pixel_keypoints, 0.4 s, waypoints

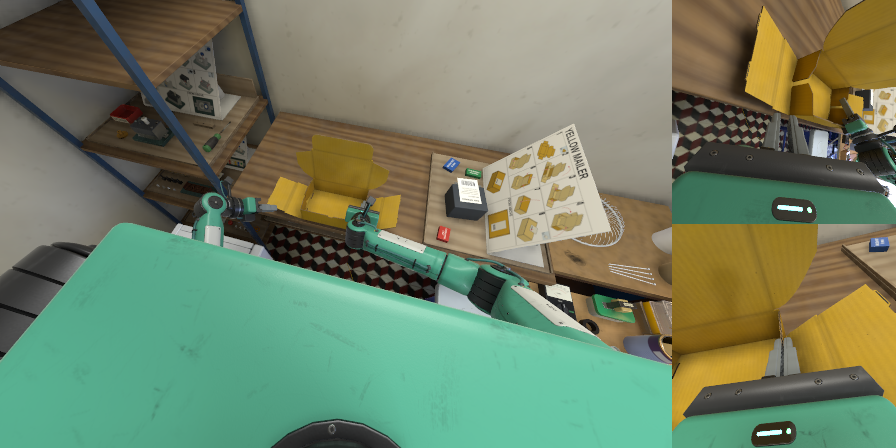R 114 -75 864, 23 -51 83, 96 24 -12, 2. L -234 -57 817, 65 -3 76, 75 -14 -65, 12. Base. Head 15 61. Camera 777, 0 -48 -88

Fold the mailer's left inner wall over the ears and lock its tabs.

R524494503527470502530471504 L393479551430477526426481529 B500500500 E500500
